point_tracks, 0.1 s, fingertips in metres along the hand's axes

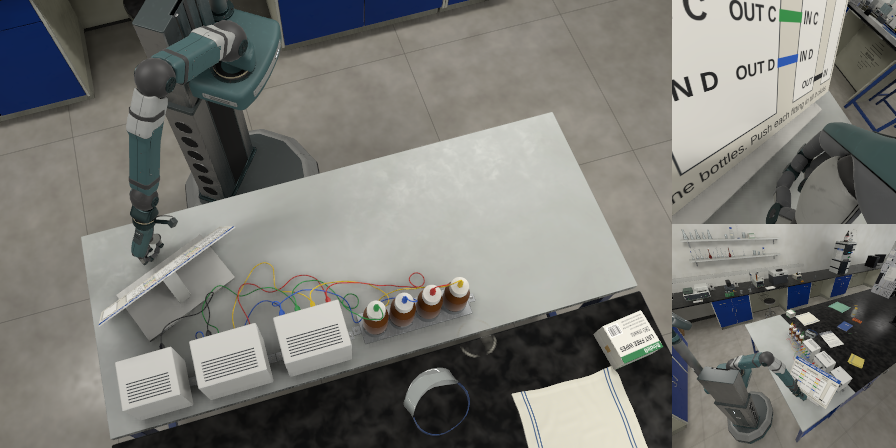R -536 90 2097, 23 33 92, -60 79 -13, 0, tips 17 40 106, 19 51 108, 6 44 68. Base. Camera 1943, -3 -41 -91
0: (136.0, 241.1, 1.987)
1: (157.9, 250.6, 2.098)
2: (153.6, 255.9, 2.095)
3 thumb: (0.017, 0.040, 0.106)
4 index: (0.019, 0.051, 0.108)
5 middle: (0.006, 0.044, 0.068)
base: (0.000, 0.000, 0.000)

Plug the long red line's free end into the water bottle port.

0: (129.4, 232.9, 1.970)
1: (152.0, 243.2, 2.081)
2: (147.6, 248.4, 2.079)
3 thumb: (0.017, 0.035, 0.108)
4 index: (0.019, 0.057, 0.109)
5 middle: (0.006, 0.044, 0.070)
